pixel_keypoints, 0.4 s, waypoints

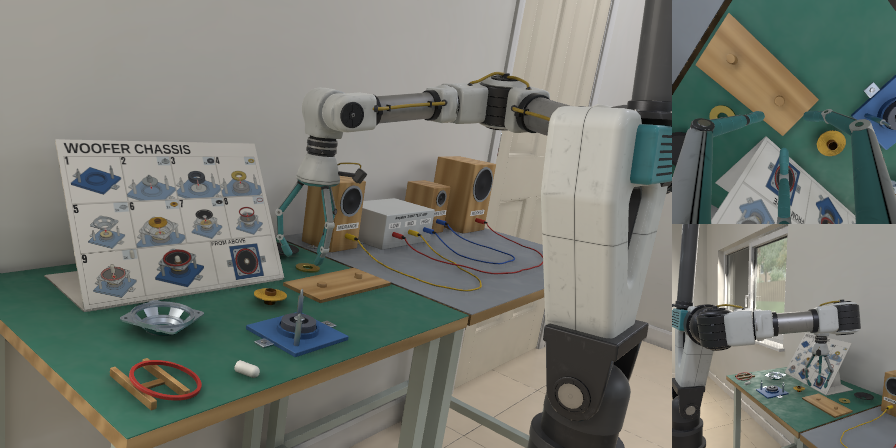R -54 59 1267, -12 96 23, -52 14 -84, 68, tips 0 -41 200, 35 20 200, -35 20 199. Base. Camera 435, 12 -96 -23

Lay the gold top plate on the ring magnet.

R480455599484529595463538600i500500500m500500501 B500500500
